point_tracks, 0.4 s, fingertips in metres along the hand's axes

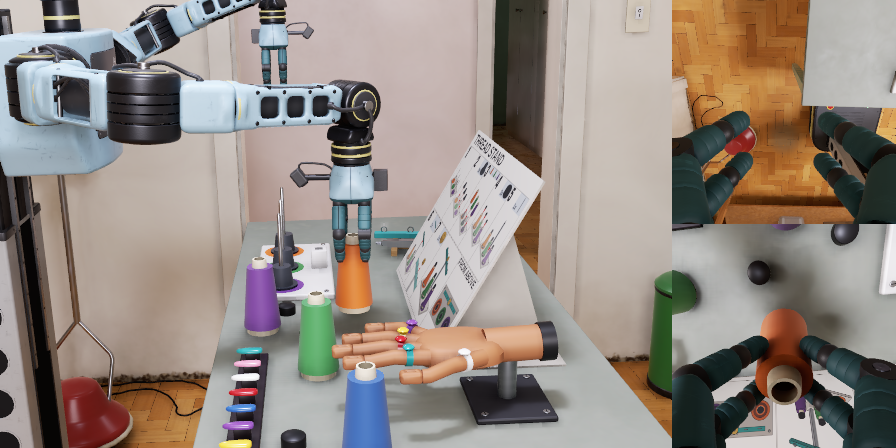R 26 38 1263, 3 96 27, 6 -27 96, 22, tips 19 -19 130, 19 19 130, -19 19 130, -19 -19 130. L -138 -321 1903, 2 96 27, 6 27 -96, 50, tips 19 33 131, 19 -33 131, -19 -33 131, -19 33 131. Base. Camera 510, -3 -96 -27
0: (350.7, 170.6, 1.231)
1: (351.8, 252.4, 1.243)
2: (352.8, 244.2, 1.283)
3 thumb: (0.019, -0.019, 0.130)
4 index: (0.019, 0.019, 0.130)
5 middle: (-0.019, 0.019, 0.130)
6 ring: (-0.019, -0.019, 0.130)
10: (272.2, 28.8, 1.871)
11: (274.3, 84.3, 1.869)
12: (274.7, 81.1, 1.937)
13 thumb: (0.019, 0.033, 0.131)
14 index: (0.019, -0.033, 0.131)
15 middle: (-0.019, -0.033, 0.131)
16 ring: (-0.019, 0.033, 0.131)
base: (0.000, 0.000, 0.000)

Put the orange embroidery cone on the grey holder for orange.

0: (327.0, 124.3, 1.315)
1: (328.1, 200.2, 1.334)
2: (329.1, 196.5, 1.359)
3 thumb: (0.019, -0.008, 0.127)
4 index: (0.019, 0.002, 0.124)
5 middle: (-0.019, 0.002, 0.124)
6 ring: (-0.019, -0.003, 0.125)
10: (272.2, 28.9, 1.871)
11: (274.3, 84.4, 1.870)
12: (274.7, 81.2, 1.937)
16 ring: (-0.019, 0.032, 0.131)
